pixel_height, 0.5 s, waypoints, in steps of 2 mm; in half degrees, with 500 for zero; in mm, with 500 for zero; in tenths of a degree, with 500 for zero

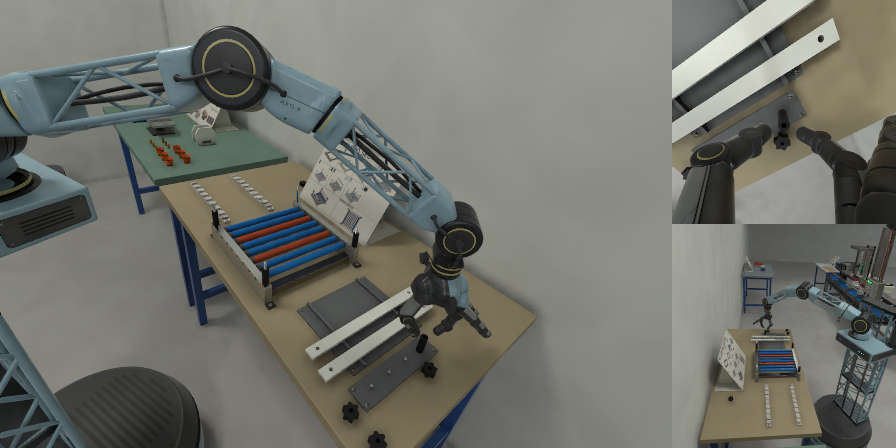R 275 581 502, 6 100 0, 99 -6 10, 32, tips 0 -29 176, 30 124 157, 0 27 178, -30 125 157. Base. Camera 1519, 6 53 84, 99 -10 0

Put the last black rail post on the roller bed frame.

R424337453500499500489t500506500i500500500m500495500 B500500500
